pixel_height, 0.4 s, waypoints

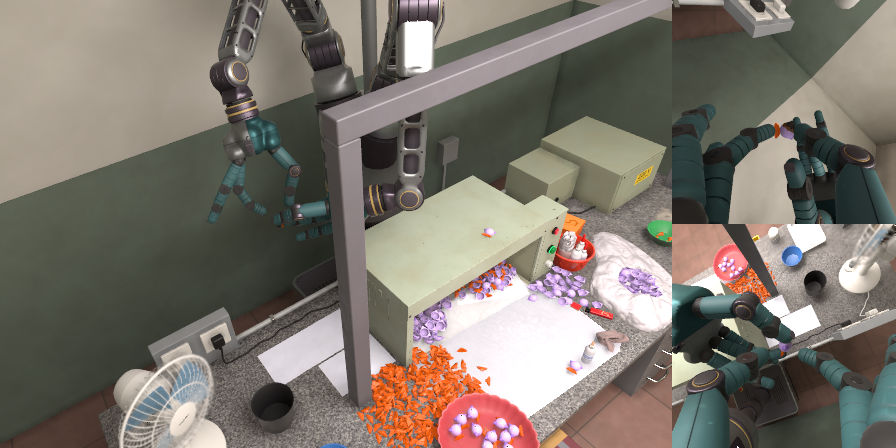R -227 804 1085, 22 91 -36, -97 16 -20, 49, tips 0 -40 232, 37 164 207, 0 37 234, -37 164 207. L -200 855 1067, -97 25 6, -22 -70 -68, 31, tips 0 32 232, 37 -125 232, 0 -28 234, -37 -125 232. Camera 1293, -4 63 77, 100 7 0

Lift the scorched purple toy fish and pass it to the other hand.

R275215454500500500501t500500500i500500500m500500500r500500500 L285219437500500500485t500487496i500500500m500517494r500500500
